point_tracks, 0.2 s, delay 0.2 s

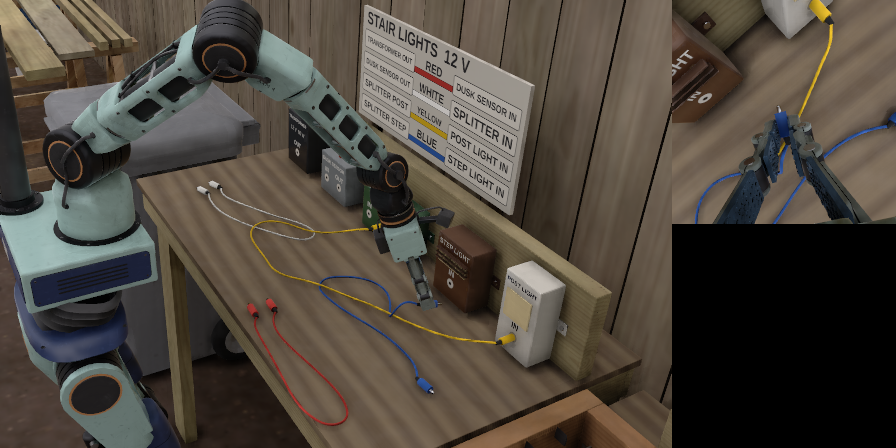R 166 134 1461, 32 80 51, 6 52 -85, 13. Base. Camera 1778, 3 -86 -51
0: (406.9, 244.4, 1.400)
1: (422.9, 290.0, 1.475)
2: (425.7, 300.4, 1.447)
base: (0.000, 0.000, 0.000)

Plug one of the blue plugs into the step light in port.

0: (407.1, 235.0, 1.445)
1: (418.0, 277.3, 1.527)
2: (423.4, 282.9, 1.512)
